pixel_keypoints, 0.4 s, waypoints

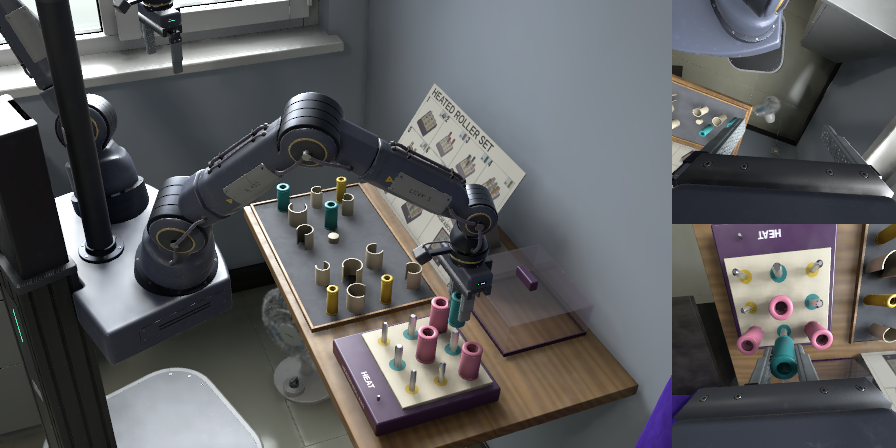R 226 154 1473, -2 80 60, -35 -57 74, 30. L -384 -371 1792, -2 80 60, -62 -48 62, 110. Base. Camera 1161, 2 -80 -60

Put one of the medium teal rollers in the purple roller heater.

R627560508625644510615624505 L323174500315236500343267500 B500500500
